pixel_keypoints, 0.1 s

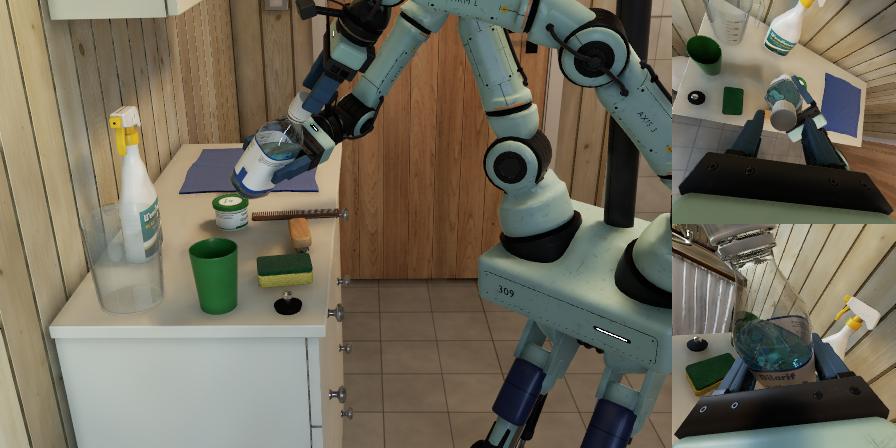R -122 -111 1250, -70 42 -57, -64 -73 25, 69. L -36 -208 1166, -51 62 59, -1 -69 72, 53. Camera 579, -3 -91 -41

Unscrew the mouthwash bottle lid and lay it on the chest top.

R478364500444426500414376499 L509230510472297509471336509
